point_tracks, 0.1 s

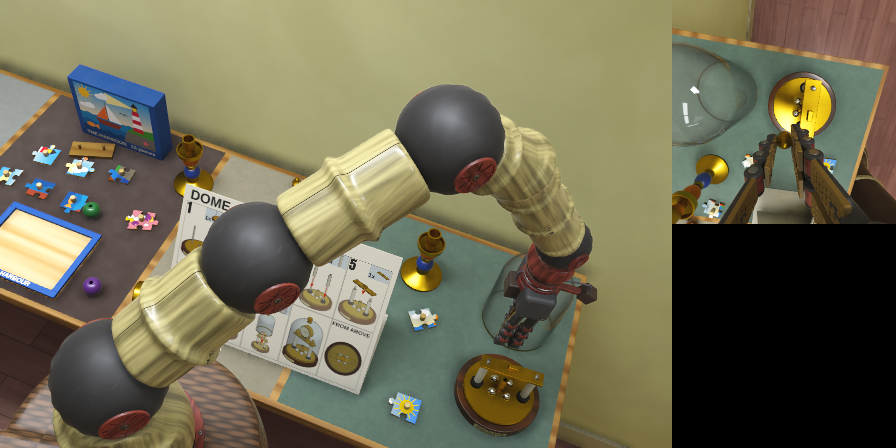R 312 193 1244, -9 60 79, -17 78 -61, 19. Base. Camera 1245, 9 -61 -79
0: (528.9, 295.8, 1.149)
1: (508.1, 320.9, 1.256)
2: (507.7, 339.8, 1.232)
base: (0.000, 0.000, 0.000)

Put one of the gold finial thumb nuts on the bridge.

0: (554.1, 316.8, 1.133)
1: (531.5, 343.3, 1.236)
2: (531.2, 357.9, 1.218)
